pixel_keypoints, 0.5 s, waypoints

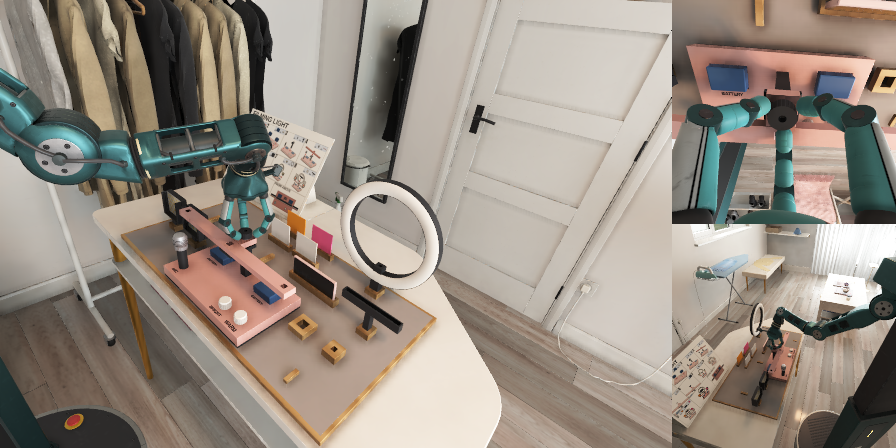R -201 12 780, -10 86 50, 38 50 -78, 31, tips 0 -24 152, 20 11 152, -21 12 152. Base. Camera 595, 11 -85 -51

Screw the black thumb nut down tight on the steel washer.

R408432499405502483413510517t500515494i482490492m519489491 B499500500
